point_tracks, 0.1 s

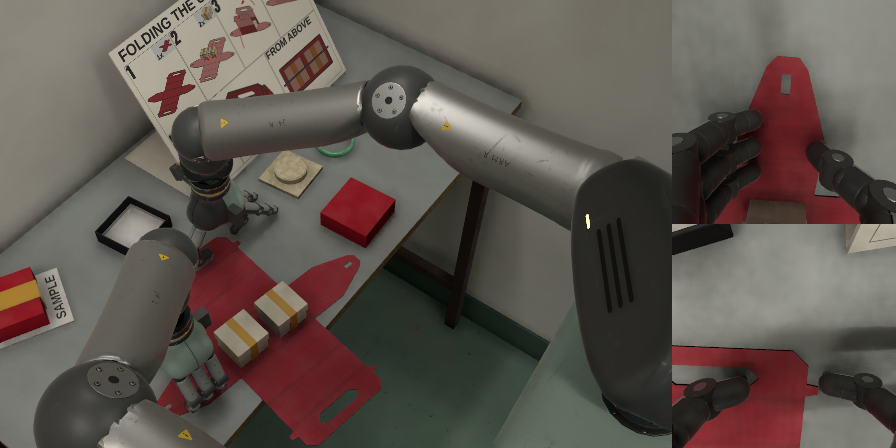R -189 34 1343, -1 61 79, 64 -61 47, 47, tips 0 -33 129, 23 102 130, 0 31 130, -23 103 129. L -210 223 1176, 2 61 79, -69 -56 45, 33, tips 0 26 145, 23 -25 147, 0 -25 146, -23 -25 146. Base. Camera 1089, 0 -61 -79
0: (212.1, 197.1, 1.248)
1: (206.0, 256.1, 1.327)
2: (234.4, 231.0, 1.359)
3: (0.000, -0.033, 0.129)
4: (0.023, 0.102, 0.130)
5: (0.000, 0.031, 0.130)
6: (-0.023, 0.103, 0.129)
10: (174.2, 336.6, 1.081)
11: (177.9, 366.2, 1.188)
12: (200.4, 390.2, 1.164)
13: (0.000, 0.026, 0.145)
14: (0.023, -0.025, 0.147)
15: (0.000, -0.025, 0.146)
16: (-0.023, -0.025, 0.146)
base: (0.000, 0.000, 0.000)

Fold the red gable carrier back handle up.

0: (213.0, 199.8, 1.252)
1: (206.7, 258.5, 1.332)
2: (235.1, 233.3, 1.363)
4: (0.023, 0.102, 0.129)
5: (0.000, 0.032, 0.130)
6: (-0.023, 0.102, 0.130)
10: (176.5, 339.6, 1.087)
11: (179.8, 368.9, 1.194)
12: (202.3, 392.9, 1.170)
16: (-0.023, -0.024, 0.146)
